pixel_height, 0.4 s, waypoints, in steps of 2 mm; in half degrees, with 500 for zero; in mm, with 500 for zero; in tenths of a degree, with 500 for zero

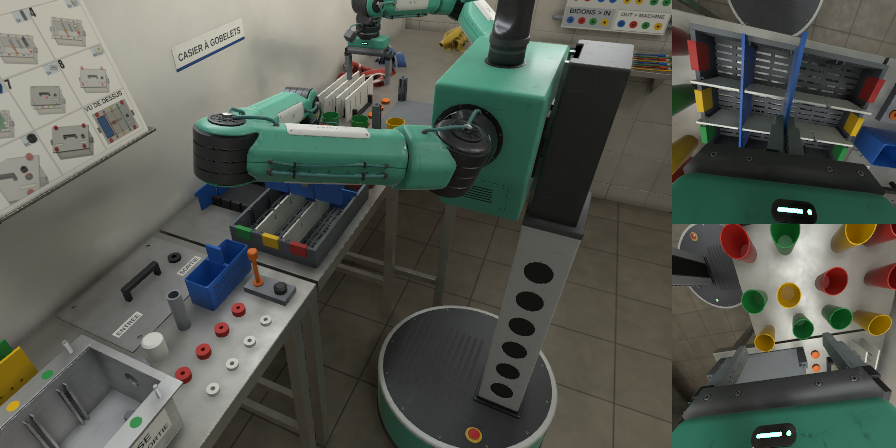R 77 510 1362, 0 100 0, -90 1 43, 110. L -98 639 1005, 1 100 0, -43 0 -90, 3. Base. Camera 1618, -2 61 79, 100 4 0

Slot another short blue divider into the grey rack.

R367077554 L306182487500500500497 B500500500
